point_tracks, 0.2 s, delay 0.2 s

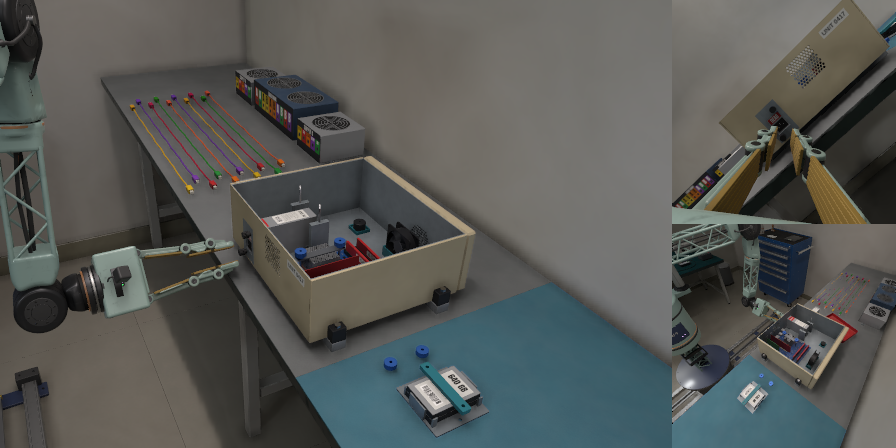R -229 67 1161, 87 -22 44, 26 96 -5, 27. Base. Camera 1512, 5 -85 -52
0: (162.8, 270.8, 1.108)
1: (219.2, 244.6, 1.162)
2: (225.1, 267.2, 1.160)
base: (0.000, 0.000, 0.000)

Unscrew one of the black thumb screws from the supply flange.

0: (175.3, 268.2, 1.118)
1: (230.9, 243.9, 1.173)
2: (235.9, 262.6, 1.171)
